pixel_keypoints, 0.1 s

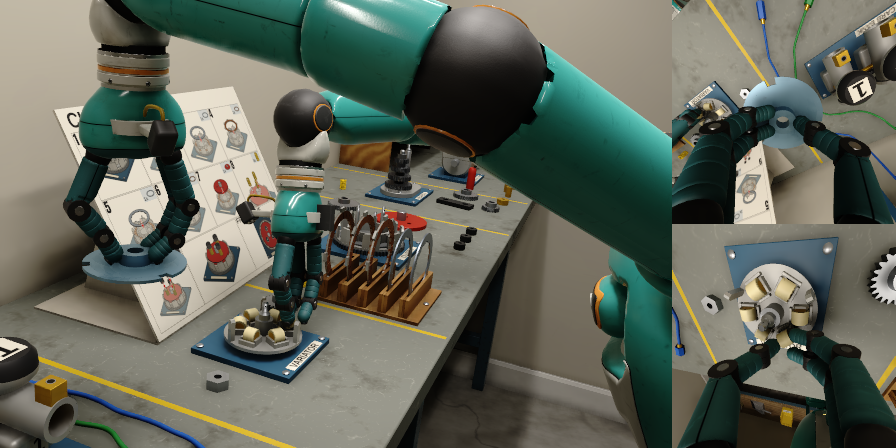R -54 106 821, -6 100 4, 33 -1 94, 8, tips 0 -13 146, 12 14 147, -12 10 147. L -187 21 620, -9 95 31, -85 8 -52, 19, tips 0 19 144, 12 -17 145, -12 -17 145. Base. Camera 406, 10 -95 -30

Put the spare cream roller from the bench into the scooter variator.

R461482503452629506459625500t500502500i500498499m500500500 L298337499285532506311527494t500470484i500527487m500526487 B500500500
